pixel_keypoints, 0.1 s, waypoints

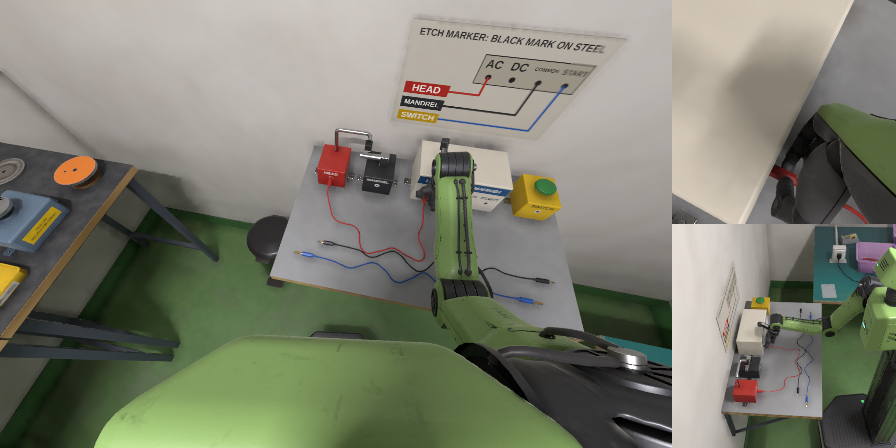R 263 -75 772, -43 13 89, 86 35 37, 0, tips 16 35 106, 18 56 108, 6 45 63, -10 43 56. Base. Camera 673, 0 -49 -87

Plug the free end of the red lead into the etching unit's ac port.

R619442505581454503588460507t503517490i504482487m500500500r500500500 B500500500
